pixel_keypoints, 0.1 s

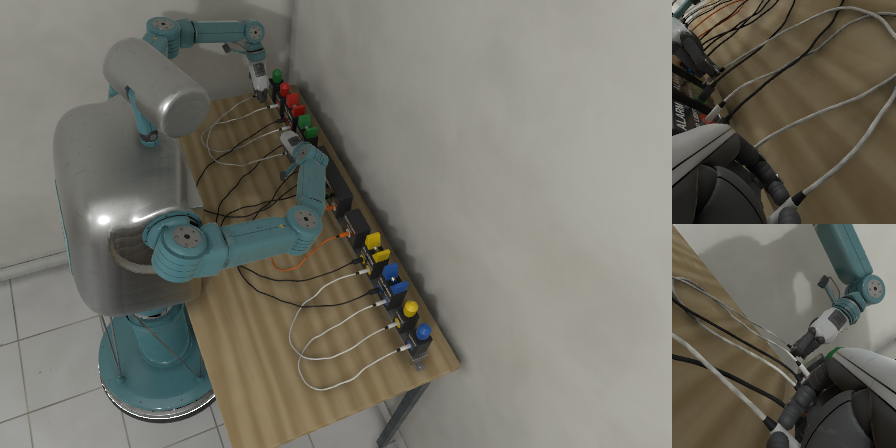R -149 -221 1705, -15 22 96, -40 -91 15, 0, tips 18 35 107, 19 55 107, 6 45 63. L -260 -428 1841, -12 39 91, -38 -87 32, 0, tips 18 -36 107, 19 -55 107, 6 -45 63. Base. Camera 1295, 11 -59 -80

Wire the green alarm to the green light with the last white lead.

R455371501454398500450385501t500505498i501494496m500499500 L422275501422306501424313501t500495498i501506496m500501501 B500500500
